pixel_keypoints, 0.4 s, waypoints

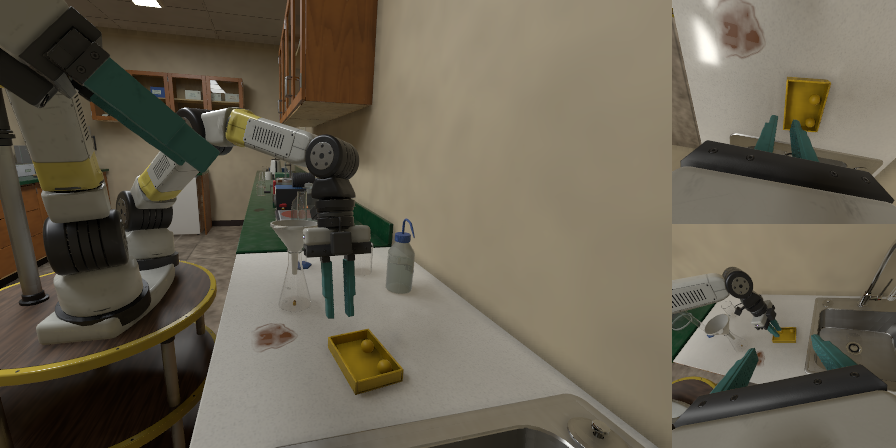R -148 -72 307, 60 54 59, 58 21 -78, 92. L 6 149 537, 4 100 1, 98 -5 21, 23. Camera 385, 3 -97 -24

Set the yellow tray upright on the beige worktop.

R216233500 L500578514516674519490683504
